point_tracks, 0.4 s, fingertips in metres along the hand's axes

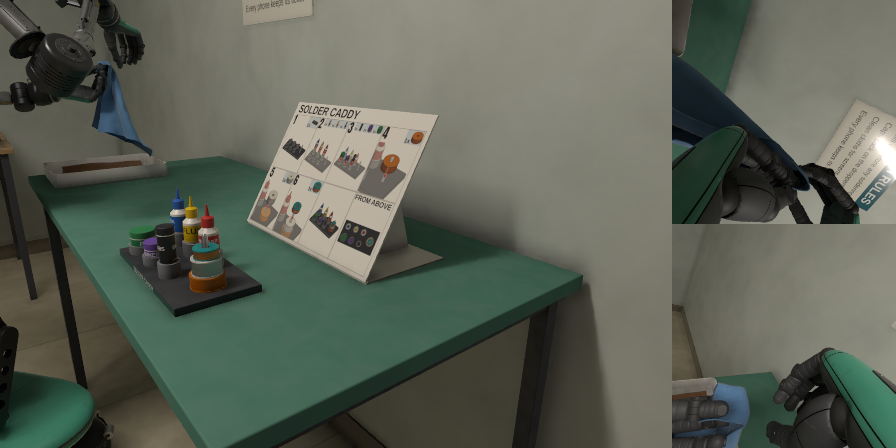R -611 -466 1371, -9 80 60, 14 -58 80, 18, tips 15 30 125, 21 63 125, 4 63 125, -13 63 122, -28 64 109. L -672 -444 1370, 74 -63 -22, -55 -39 -74, 0, tips 14 -42 124, 22 -50 126, 6 -47 125, -13 -47 122, -27 -49 109. Base. Camera 334, 0 -95 -30
0: (113.9, 16.1, 1.299)
1: (118.3, 62.3, 1.356)
2: (124.8, 58.2, 1.386)
3 thumb: (0.015, 0.030, 0.125)
4 index: (0.021, 0.063, 0.125)
5 middle: (0.004, 0.063, 0.125)
6 ring: (-0.013, 0.063, 0.122)
7 little: (-0.028, 0.064, 0.109)
10: (74.0, 96.8, 1.396)
11: (96.8, 65.5, 1.362)
12: (103.2, 69.9, 1.377)
13 thumb: (0.014, -0.042, 0.124)
14 index: (0.022, -0.050, 0.126)
15 middle: (0.006, -0.047, 0.125)
16 ring: (-0.013, -0.047, 0.122)
17 little: (-0.027, -0.049, 0.109)
base: (0.000, 0.000, 0.000)

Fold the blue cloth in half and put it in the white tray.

0: (113.0, 9.1, 1.293)
1: (116.4, 56.5, 1.345)
2: (125.0, 51.3, 1.384)
3 thumb: (0.015, 0.026, 0.124)
4 index: (0.021, 0.067, 0.125)
5 middle: (0.004, 0.068, 0.125)
6 ring: (-0.013, 0.068, 0.122)
7 little: (-0.028, 0.071, 0.109)
10: (72.9, 89.9, 1.390)
11: (95.7, 58.4, 1.356)
12: (102.2, 62.9, 1.371)
13 thumb: (0.020, -0.078, 0.105)
14 index: (0.018, -0.030, 0.116)
15 middle: (0.005, -0.037, 0.120)
